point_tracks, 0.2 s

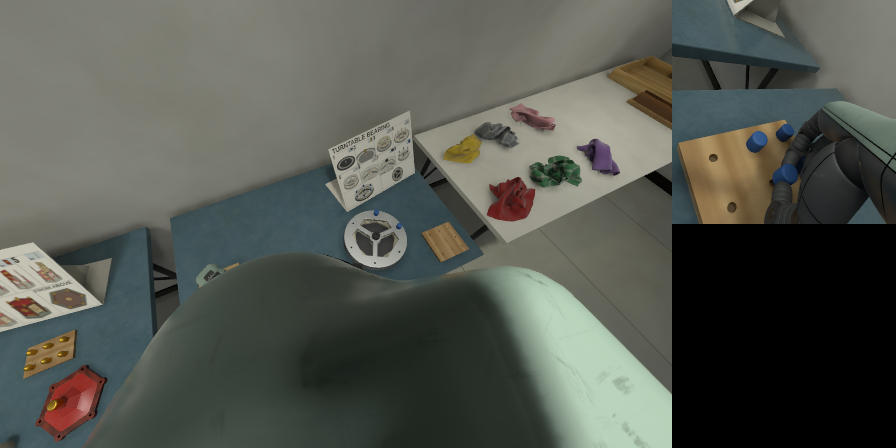R -436 239 854, 0 46 89, -85 -46 24, 6, tips 23 37 128, 25 72 130, 8 52 84, -13 48 75. Base. Camera 1678, 0 -46 -89
0: (204.3, 278.2, 0.747)
1: (223.0, 287.6, 0.851)
2: (218.1, 284.0, 0.857)
3: (0.023, 0.037, 0.128)
4: (0.025, 0.072, 0.130)
5: (0.008, 0.052, 0.084)
6: (-0.013, 0.048, 0.075)
base: (0.000, 0.000, 0.000)

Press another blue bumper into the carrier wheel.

0: (208.7, 271.9, 0.738)
1: (226.4, 281.9, 0.842)
2: (222.7, 279.0, 0.847)
3: (0.024, 0.052, 0.122)
4: (0.027, 0.057, 0.122)
5: (0.008, 0.052, 0.080)
6: (-0.013, 0.048, 0.073)
